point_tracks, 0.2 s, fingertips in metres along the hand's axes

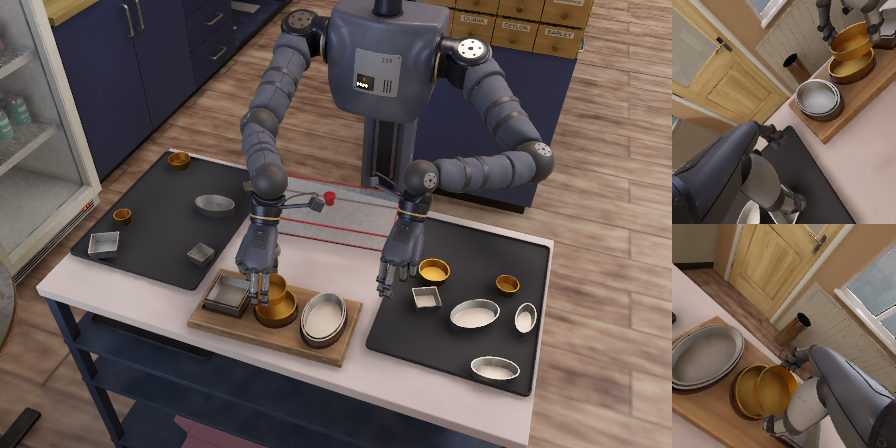R -143 128 1254, -2 74 68, -21 66 -72, 73, tips 16 3 125, 24 91 125, 6 91 126, -10 43 56, -22 42 51. L 123 113 1278, 5 75 66, 42 -62 66, 79, tips 15 0 124, 24 -94 126, 7 -94 125, -10 -40 66, -21 -39 60. Base. Camera 1039, 2 -74 -68
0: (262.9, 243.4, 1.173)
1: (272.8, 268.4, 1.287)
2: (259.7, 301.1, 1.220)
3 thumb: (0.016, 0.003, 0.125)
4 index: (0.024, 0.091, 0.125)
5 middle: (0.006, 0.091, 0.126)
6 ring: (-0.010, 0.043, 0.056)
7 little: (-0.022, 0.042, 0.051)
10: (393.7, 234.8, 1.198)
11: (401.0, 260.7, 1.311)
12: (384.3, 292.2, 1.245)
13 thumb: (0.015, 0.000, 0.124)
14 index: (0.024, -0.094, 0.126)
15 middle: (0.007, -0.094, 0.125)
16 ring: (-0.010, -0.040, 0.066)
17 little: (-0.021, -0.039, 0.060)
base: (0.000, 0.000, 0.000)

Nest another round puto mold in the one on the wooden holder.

0: (270.7, 247.3, 1.169)
1: (280.8, 274.9, 1.278)
2: (266.4, 301.8, 1.223)
3 thumb: (0.017, 0.014, 0.124)
4 index: (0.024, 0.084, 0.126)
5 middle: (0.006, 0.087, 0.125)
6 ring: (-0.011, 0.043, 0.056)
7 little: (-0.021, 0.041, 0.051)
10: (415.4, 226.2, 1.227)
11: (422.3, 253.2, 1.338)
12: (399.9, 280.8, 1.278)
16 ring: (-0.010, -0.040, 0.067)
